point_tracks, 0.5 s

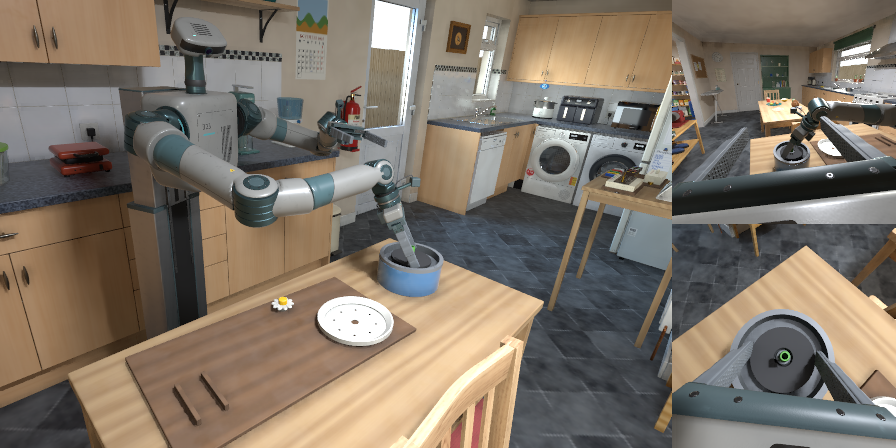R 219 87 1131, 42 86 29, -11 37 -92, 111. L 103 -271 1295, 50 42 -76, -84 3 -54, 128. Base. Camera 583, 6 -92 -38
0: (395.8, 217.1, 1.096)
1: (410.2, 243.9, 1.191)
2: (413.3, 264.0, 1.070)
10: (347.2, 131.4, 1.386)
11: (347.7, 138.3, 1.255)
12: (383.9, 142.2, 1.335)
base: (0.000, 0.000, 0.000)

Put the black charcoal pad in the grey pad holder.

0: (395.7, 219.1, 1.098)
1: (410.0, 244.6, 1.200)
2: (413.4, 267.1, 1.066)
10: (347.2, 131.4, 1.385)
11: (347.7, 138.3, 1.255)
12: (383.9, 142.2, 1.334)
